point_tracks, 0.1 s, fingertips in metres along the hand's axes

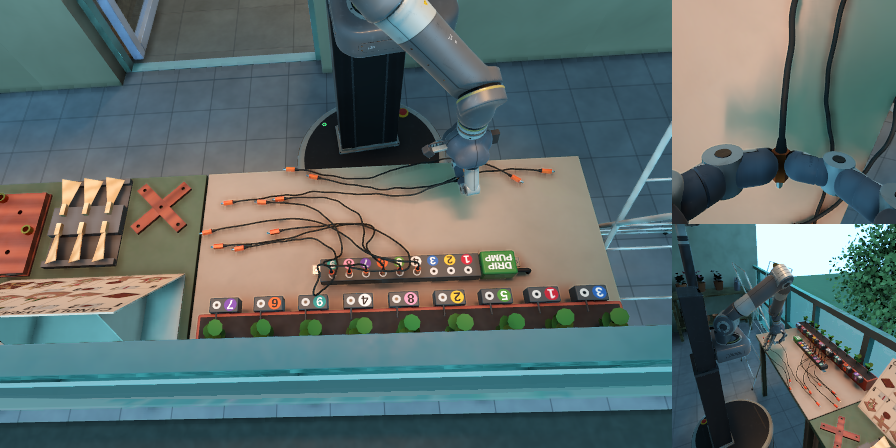R 302 -109 1058, 12 50 86, -15 -84 51, 4, tips 0 -17 158, 30 114 166, 0 11 160, -30 109 168. Base. Camera 1009, -7 -41 -91
0: (466.4, 145.7, 0.955)
1: (460.9, 181.9, 1.052)
2: (457.9, 174.1, 1.064)
3 thumb: (0.000, -0.017, 0.158)
4 index: (0.030, 0.114, 0.166)
5 middle: (0.000, 0.011, 0.160)
6 ring: (-0.030, 0.109, 0.168)
base: (0.000, 0.000, 0.000)

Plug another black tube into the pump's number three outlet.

0: (468.2, 146.1, 0.941)
1: (456.1, 185.0, 1.035)
2: (453.0, 178.7, 1.045)
3 thumb: (0.000, -0.010, 0.154)
4 index: (0.030, 0.114, 0.165)
5 middle: (0.000, 0.000, 0.154)
6 ring: (-0.030, 0.107, 0.170)
